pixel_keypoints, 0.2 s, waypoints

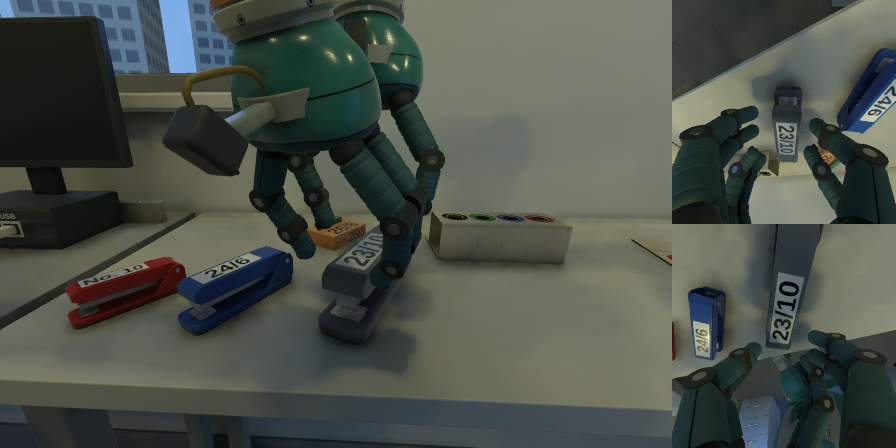R 22 -9 258, 0 99 15, 97 4 -24, 50, tips 0 -34 145, 12 34 146, -12 34 146. L 4 20 231, 22 81 55, -85 -12 51, 56, tips 0 37 145, 12 -36 146, -12 -36 146. Base. Head -15 18. Camera 172, 0 -95 -31

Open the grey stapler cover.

R521303530484514529558520536t500497501i500501501m500501501 L464365574471566545546592564t500500501i500501500m500501500 B500500500
